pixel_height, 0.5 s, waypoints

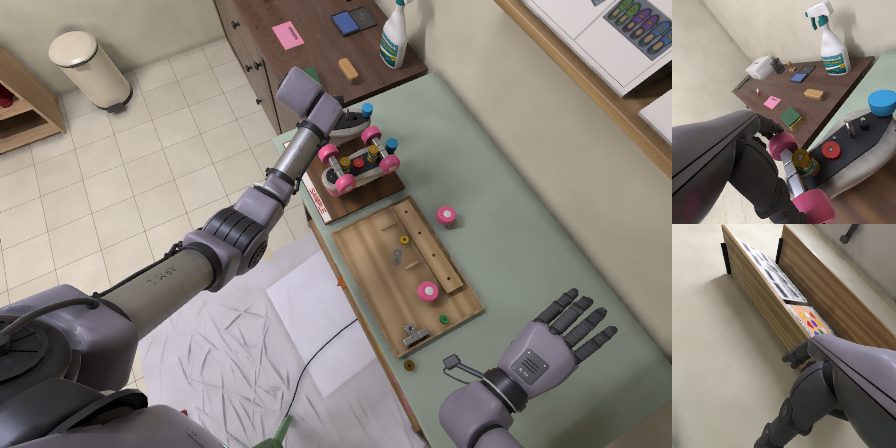R 369 570 44, 82 44 37, 18 -80 57, 96, tips 15 -12 123, 26 105 124, 5 106 125, -16 106 122, -40 102 103. L -71 701 579, 1 100 1, 14 1 -99, 96, tips 15 26 117, 27 -114 121, 5 -113 121, -16 -107 121, -40 -102 103. Base. Head 33 69. Camera 869, 0 93 36, 100 0 0

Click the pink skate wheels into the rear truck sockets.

R557323299t500500500i500500500m500500500r500500500 L308115165499500500500t500496501i499505502m500503502r500500500l499500500 B500500500 E499500
